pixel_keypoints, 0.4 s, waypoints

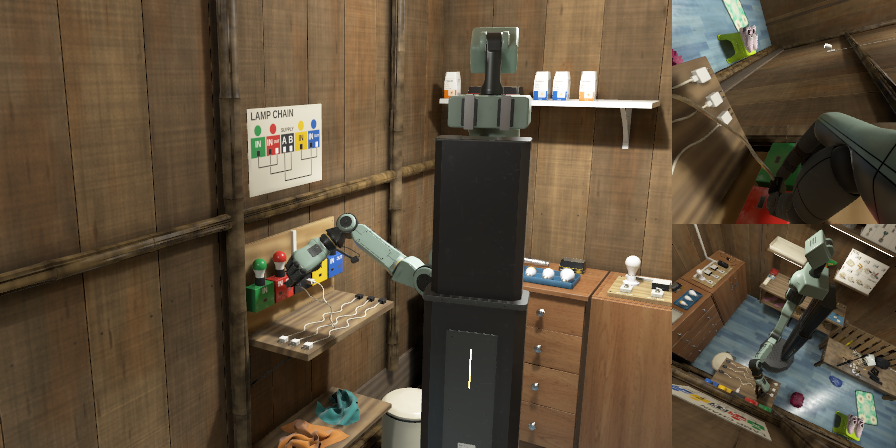R -143 191 2198, -54 64 54, -58 18 -80, 8, tips 20 37 149, 22 74 150, 8 54 75, -13 51 67. Base. Camera 843, 0 -97 -22

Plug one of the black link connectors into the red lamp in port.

R473552502456584500453586504t502516496i502484495m500499501r500500500 B500500500
